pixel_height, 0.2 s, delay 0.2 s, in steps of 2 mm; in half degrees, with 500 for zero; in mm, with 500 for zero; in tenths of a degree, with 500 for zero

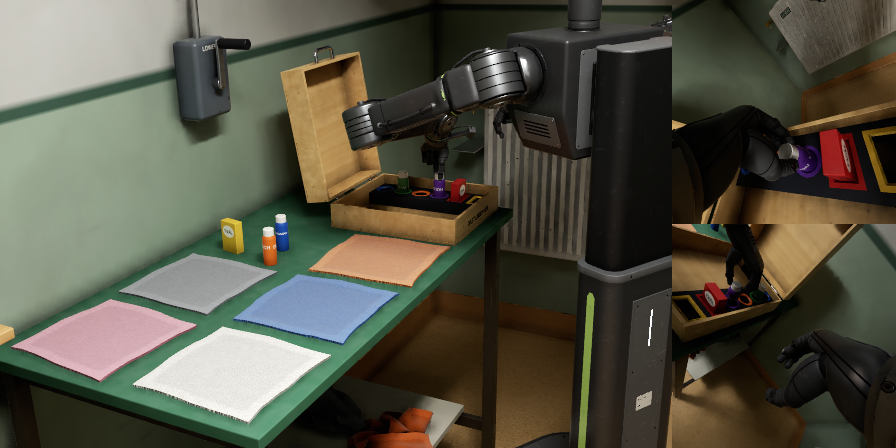R 448 550 2232, 0 100 0, -97 0 25, 37, tips 13 14 105, 20 64 106, 5 65 106, -9 34 55, -18 33 50. L 242 619 2108, 0 100 0, 1 0 -100, 17, tips 11 -23 104, 20 -51 105, 5 -53 105, -8 -36 47, -19 -36 43. Base. Camera 1532, -1 33 94, 100 4 0

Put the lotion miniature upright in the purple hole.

R510133491500500500501t500500500i500500500m500500500r500500500l500500500 L439175454500500500485t503484495i498509497m500507497r500500500l500501501 B500500500
